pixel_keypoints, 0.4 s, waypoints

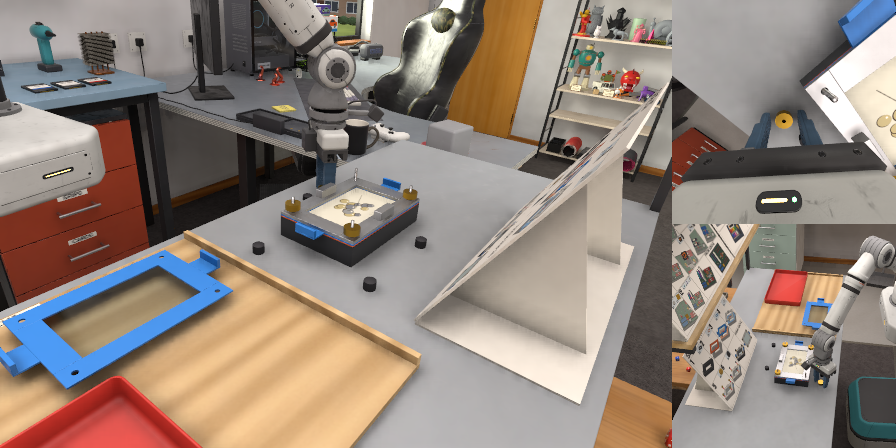R -22 -72 878, -6 88 48, 28 47 -84, 38. Base. Camera 369, 6 -88 -47

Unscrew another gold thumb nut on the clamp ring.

R492317475492405479486420475 B500500500
